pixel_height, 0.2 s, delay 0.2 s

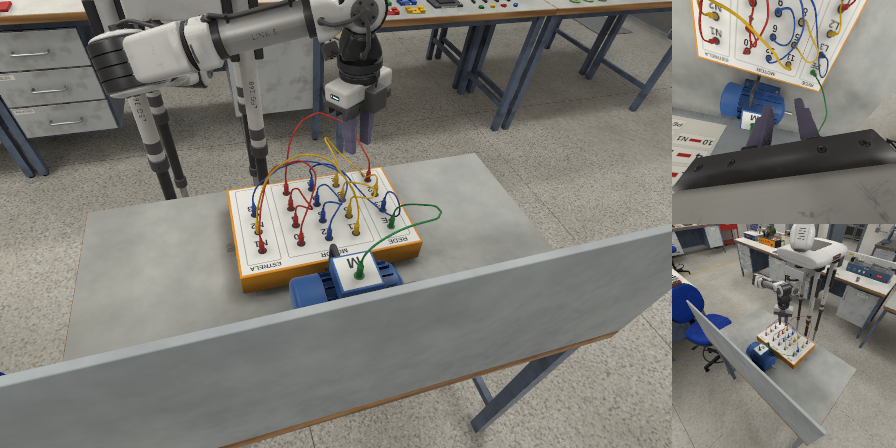R 60 424 582, 7 100 -4, 69 -2 73, 30. Base. Camera 746, 4 74 67, 100 -5 0

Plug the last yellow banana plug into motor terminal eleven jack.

R352116373497500497500 B500500500
